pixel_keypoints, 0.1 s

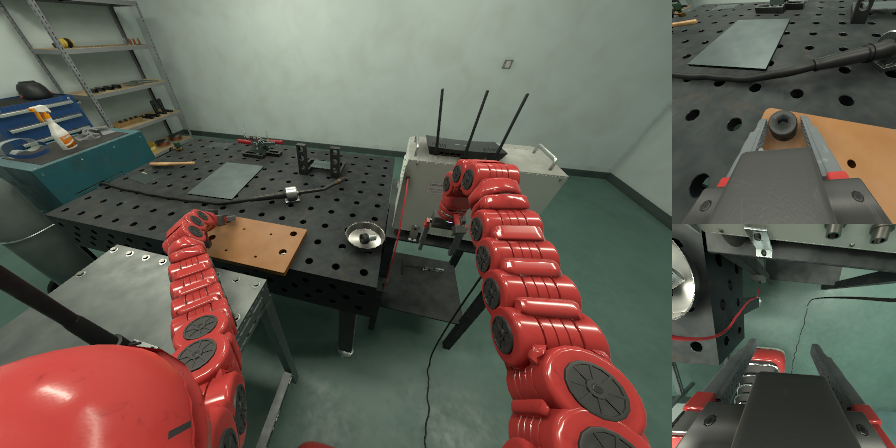R 316 79 711, 0 76 65, 97 17 -19, 80. L -458 -25 932, -5 -11 99, 100 -4 5, 48. Camera 632, 0 -76 -65

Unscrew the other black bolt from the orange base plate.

R610492500581531500614540501 L375494498398490497382490499
